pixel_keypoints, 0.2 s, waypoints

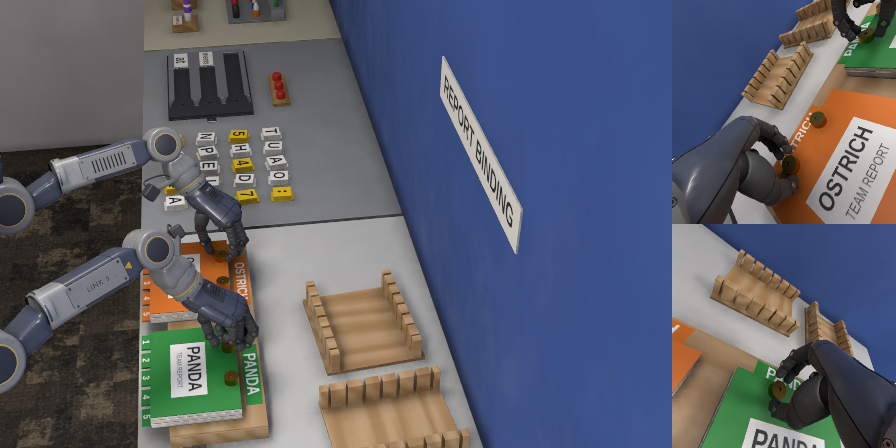R -188 202 1784, 0 82 58, 100 1 -2, 29, tips 15 25 124, 24 69 126, 6 69 125, -10 41 65, -22 40 58. L -224 52 1996, 0 82 58, -93 -21 29, 29, tips 15 -25 124, 23 -69 125, 6 -69 126, -10 -40 62, -22 -39 58. Base. Camera 2135, 0 -81 -58

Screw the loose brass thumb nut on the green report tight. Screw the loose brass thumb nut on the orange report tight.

R387592499380678495404668503t500500500i500500500m500500500r500499501l501499501 L380463499374541495395540503t500500500i501500500m500500500r500500502l500500501 B500500500
